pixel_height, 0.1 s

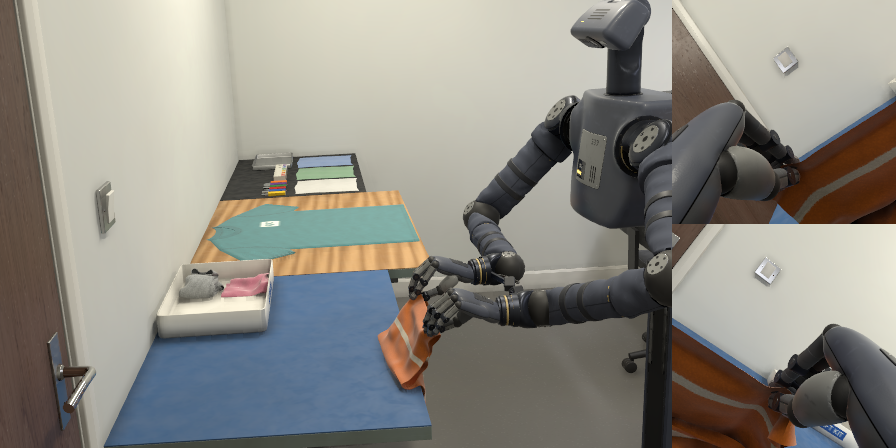R 142 633 1698, -78 62 -11, -61 -79 -8, 0, tips 15 38 125, 21 51 126, 4 48 126, -13 47 122, -27 49 109. L 154 632 1511, -79 61 2, 61 79 -2, 0, tips 14 -39 125, 21 -51 126, 4 -50 126, -13 -47 122, -28 -49 110. Base. Camera 748, -1 26 97, 100 6 0

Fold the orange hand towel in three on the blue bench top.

R411278154503500482500t502521492i499488495m500494497r500500500l500501500 L424308155499500482500t502478492i499512495m501506497r500500500l500500500 B500500500
